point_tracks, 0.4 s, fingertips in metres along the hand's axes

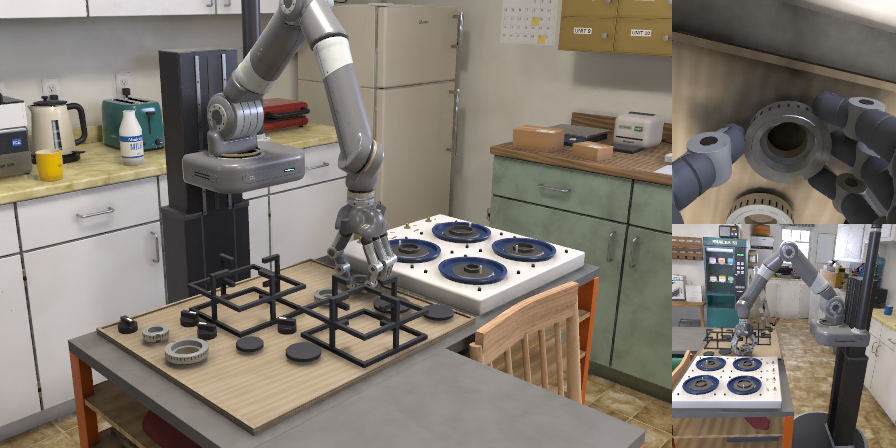R 53 121 1651, 0 95 30, 81 17 -55, 58, tips 0 -39 175, 30 29 177, 0 42 179, -30 31 177. Base. Camera 645, 0 -96 -30
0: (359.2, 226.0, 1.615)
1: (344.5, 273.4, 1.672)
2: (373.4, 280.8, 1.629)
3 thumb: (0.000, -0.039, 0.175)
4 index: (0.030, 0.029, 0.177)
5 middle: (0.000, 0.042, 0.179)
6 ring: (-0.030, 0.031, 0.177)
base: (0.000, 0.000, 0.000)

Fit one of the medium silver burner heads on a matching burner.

0: (372.1, 202.7, 1.612)
1: (360.2, 251.4, 1.666)
2: (382.9, 257.3, 1.629)
3 thumb: (0.000, -0.020, 0.171)
4 index: (0.030, 0.023, 0.176)
5 middle: (0.000, 0.024, 0.176)
6 ring: (-0.030, 0.023, 0.175)
